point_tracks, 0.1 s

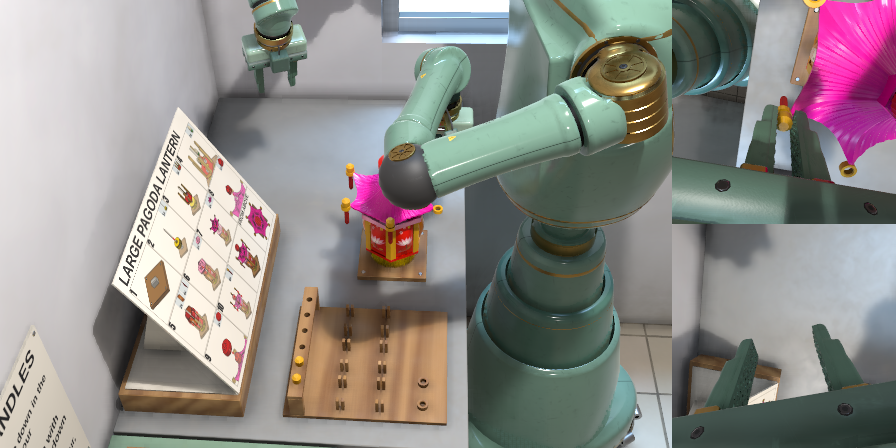R -114 -272 1655, -3 51 86, 95 -24 17, 50. L 186 -103 1574, 5 72 69, -99 -3 10, 13. Base. Camera 1220, -5 -71 -70
0: (273.0, 37.3, 1.552)
1: (257.4, 84.8, 1.649)
2: (292.8, 77.0, 1.661)
10: (439.7, 113.2, 1.491)
11: (428.2, 166.2, 1.575)
12: (446.7, 166.7, 1.572)
base: (0.000, 0.000, 0.000)

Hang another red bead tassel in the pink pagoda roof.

0: (272.9, 37.3, 1.551)
1: (257.3, 84.8, 1.648)
2: (292.7, 77.0, 1.661)
10: (439.7, 113.3, 1.491)
11: (425.1, 166.4, 1.576)
12: (449.6, 167.0, 1.572)
